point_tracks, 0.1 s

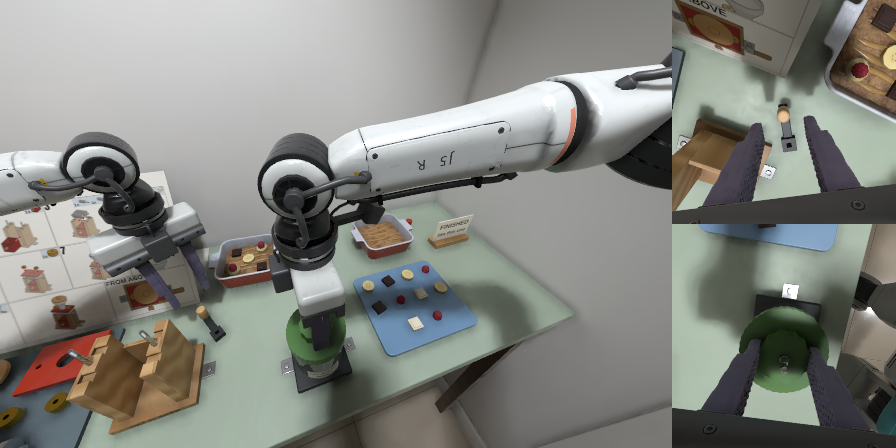R -33 160 360, 0 79 62, 32 59 -74, 50. L -283 129 432, -1 79 62, 66 -46 59, 44. Base. Camera 1317, 0 -79 -62
0: (309.5, 274.8, 0.286)
1: (309.6, 304.2, 0.386)
2: (320.7, 344.2, 0.334)
10: (158.1, 244.5, 0.358)
11: (204.7, 279.8, 0.451)
12: (169.7, 300.9, 0.413)
base: (0.000, 0.000, 0.000)

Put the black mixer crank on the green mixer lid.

0: (309.4, 274.7, 0.286)
1: (318.4, 304.8, 0.385)
2: (310.6, 343.2, 0.335)
10: (158.0, 244.4, 0.358)
11: (204.7, 279.7, 0.451)
12: (169.7, 300.8, 0.413)
